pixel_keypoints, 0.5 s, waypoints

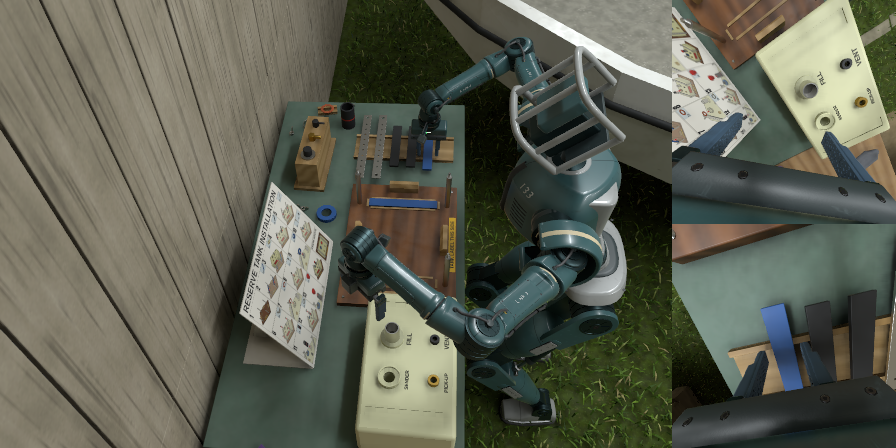R 301 -238 2162, 7 62 78, -99 -6 14, 46. L 63 172 1530, 8 62 78, 61 59 -53, 110. Base. Camera 1593, -8 -62 -78

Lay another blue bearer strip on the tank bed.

R591354504600395504580394504 L524565500 B500500500
